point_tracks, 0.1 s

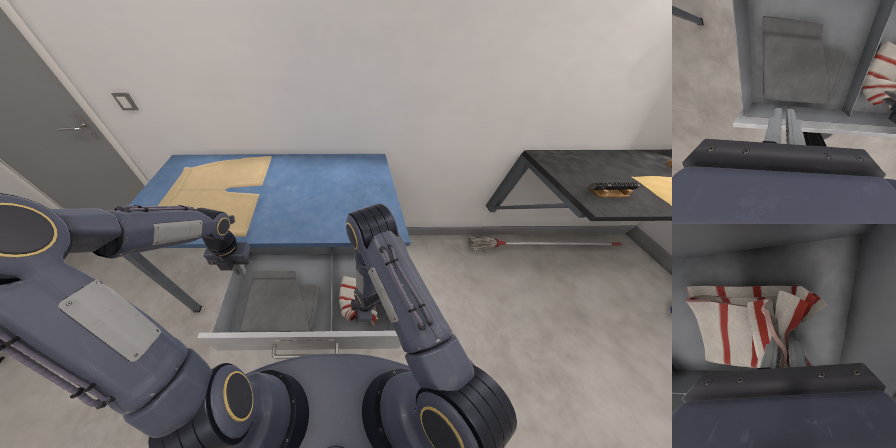R 100 349 896, 0 56 83, 2 83 -56, 11. L -302 147 704, 0 66 75, 100 -1 0, 6. Base. Camera 961, 0 -66 -75
0: (363.3, 302.0, 0.797)
1: (359.8, 306.2, 0.905)
2: (360.4, 314.3, 0.887)
10: (224.8, 247.5, 0.614)
11: (243.2, 269.7, 0.704)
12: (234.7, 269.7, 0.704)
base: (0.000, 0.000, 0.000)

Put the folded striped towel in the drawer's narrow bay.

0: (362.7, 303.2, 0.806)
1: (359.5, 309.6, 0.910)
2: (360.0, 316.5, 0.893)
10: (224.9, 247.4, 0.614)
11: (243.5, 269.6, 0.704)
12: (234.5, 269.7, 0.704)
